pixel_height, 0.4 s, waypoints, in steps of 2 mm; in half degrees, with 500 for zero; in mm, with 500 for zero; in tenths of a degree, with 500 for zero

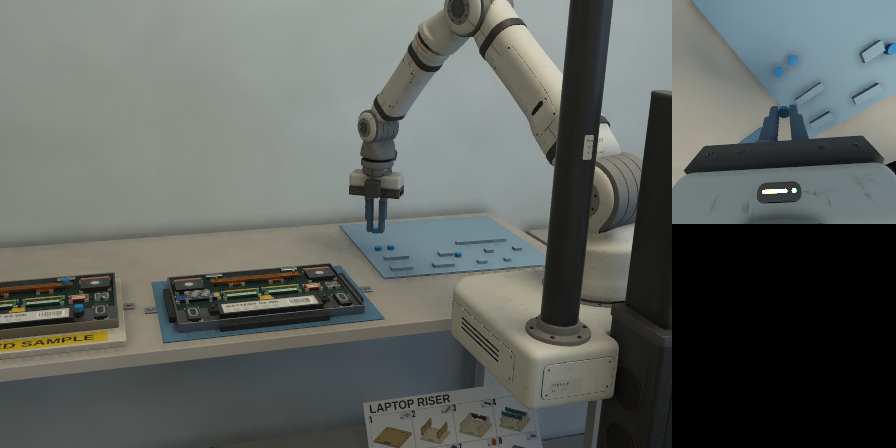R 94 533 1700, 1 100 1, 95 0 -31, 15. Base. Camera 1430, 0 30 95, 100 -1 0

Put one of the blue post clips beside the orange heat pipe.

R314236449500472500494 B500500500
